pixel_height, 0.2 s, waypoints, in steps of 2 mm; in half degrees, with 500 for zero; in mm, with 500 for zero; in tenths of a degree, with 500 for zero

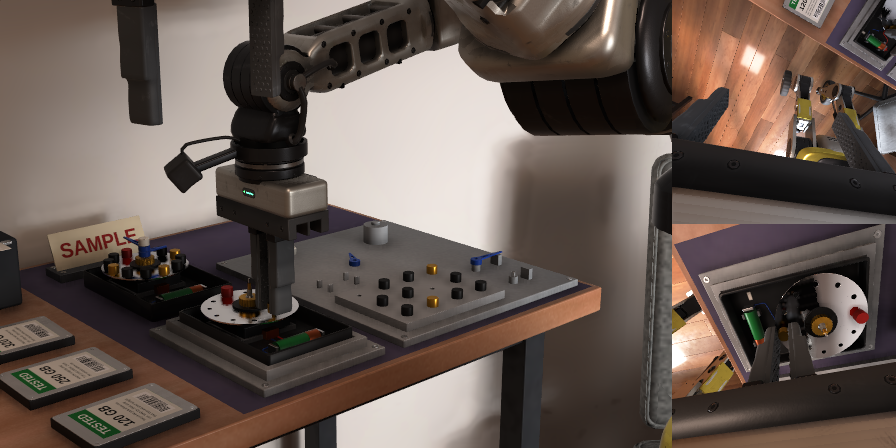R -61 362 978, 0 100 0, -65 0 76, 11. L -85 124 733, 0 100 0, 57 0 82, 110. Base. Camera 1266, 0 28 96, 100 1 0

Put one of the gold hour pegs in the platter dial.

R273299451500500500497 B500500500
